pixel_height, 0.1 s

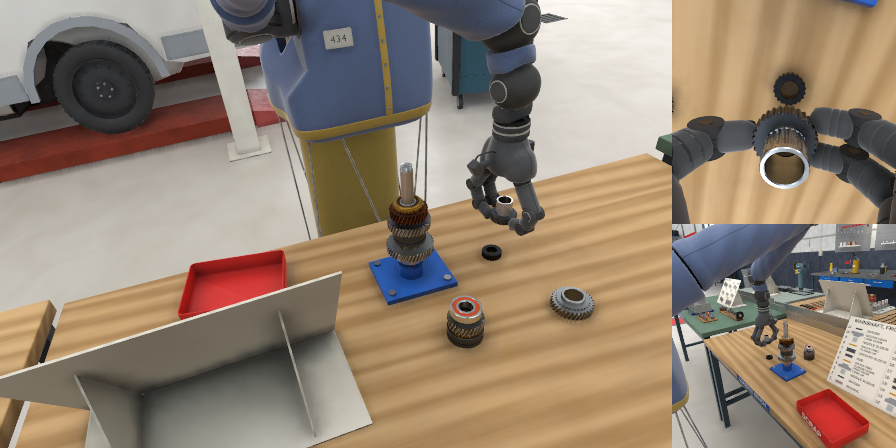R 251 548 718, 1 100 -1, -39 1 92, 37, tips 0 -31 159, 15 28 160, -15 28 160. Base. Camera 631, -8 58 81, 99 13 0

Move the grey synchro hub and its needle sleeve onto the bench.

R500219082501500500485t500512495i500492497m500486493 B500500500
